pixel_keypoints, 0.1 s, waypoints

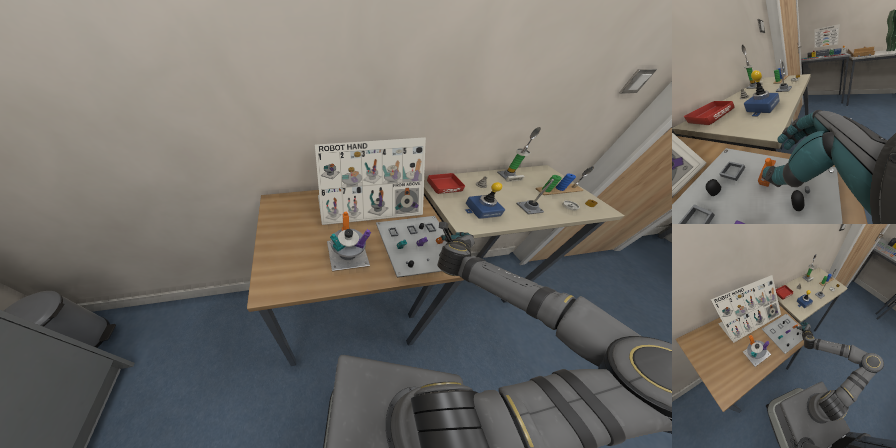R 382 40 742, -7 -15 99, 100 -8 6, 37, tips 13 15 105, 18 64 105, 4 64 105. Base. Head 9 46. Camera 635, 0 -70 -72

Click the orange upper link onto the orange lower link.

R626531596597523581609521583t500500500i499500500m500500500 B500499500 E502500
